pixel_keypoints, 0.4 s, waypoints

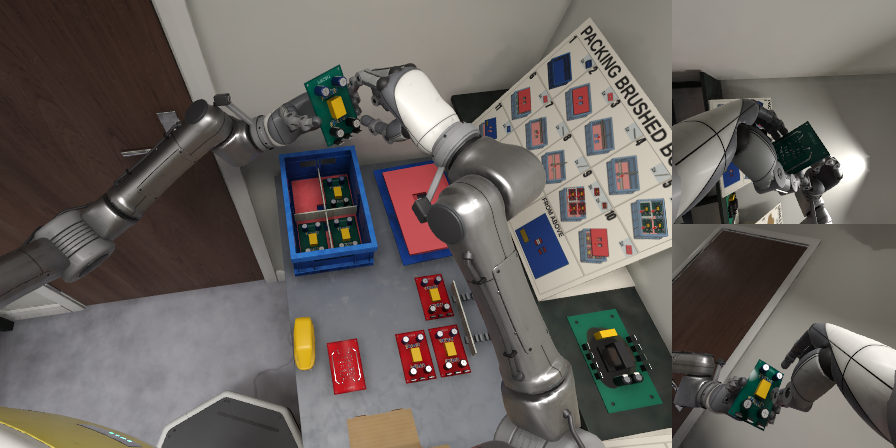R 37 -174 595, -52 -23 82, -36 -81 -46, 20, tips 14 25 134, 16 76 135, 7 47 80, -11 44 72. L -7 -189 667, 58 20 -79, -73 57 -39, 66, tips 12 -10 134, 25 -92 135, 7 -93 135, -11 -93 131. Base. Camera 1766, 0 -48 -88

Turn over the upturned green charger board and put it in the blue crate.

R580321499529338497521304501t499500500i500500500m500500500r500500500 L465335476485337467519307463t500492500i500505500m500503499r500501500 B500500500
